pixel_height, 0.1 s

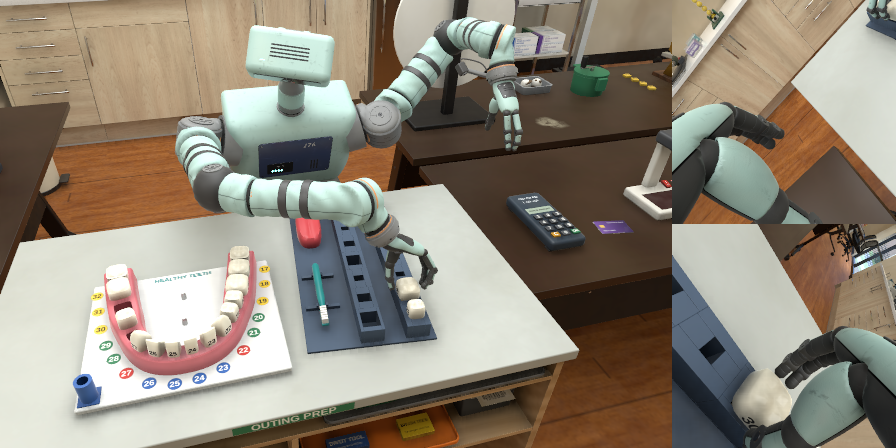R 140 672 749, 4 97 -24, 99 0 15, 48, tips 12 8 105, 18 69 106, 4 69 105. L 362 513 1055, 0 100 0, -26 0 97, 81, tips 13 10 103, 18 -89 104, 3 -90 105. Base. Camera 733, 0 58 81, 100 0 0

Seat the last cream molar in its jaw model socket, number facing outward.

R406286052500500500493t500503500i500495500m500495500 L498135221 B500500500
